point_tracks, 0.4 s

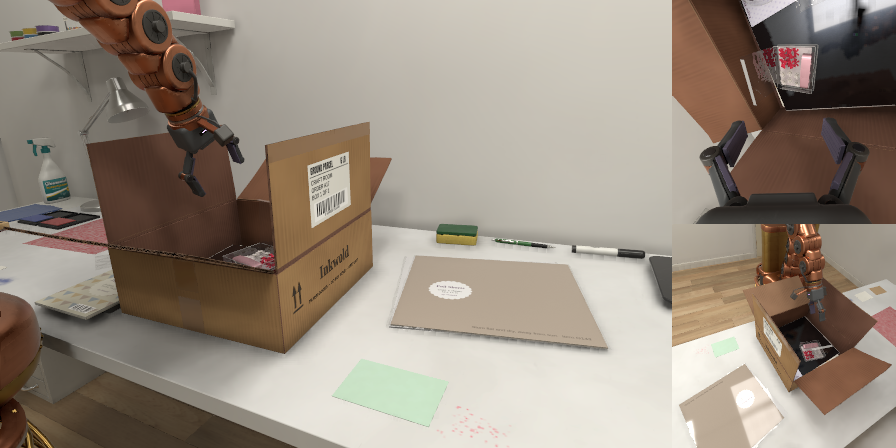R -223 -91 841, 22 69 69, -59 66 -46, 91. Camera 374, -5 -96 -29
0: (190.8, 122.8, 0.758)
1: (239.1, 158.6, 0.866)
2: (197.5, 193.9, 0.815)

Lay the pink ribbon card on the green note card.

0: (216.5, 139.2, 0.815)
1: (243.3, 191.0, 0.891)
2: (221.2, 202.5, 0.857)
